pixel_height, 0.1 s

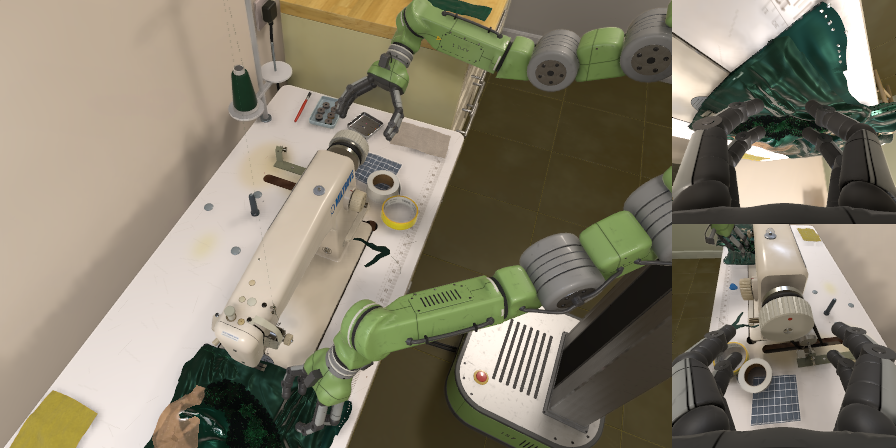R 67 750 831, -46 59 -67, -85 -8 52, 107, tips 18 -61 146, 18 61 147, -18 61 147, -18 -61 147. L -63 914 246, -46 86 -23, 44 0 -90, 46, tips 18 31 147, 18 -31 147, -18 -31 147, -18 31 147. Camera 963, 0 81 59, 100 0 0

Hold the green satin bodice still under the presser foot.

R362123211515488506501t500500500i500500500m500500500r500499500 L301405048500500500501i500499500m500500500r500499500
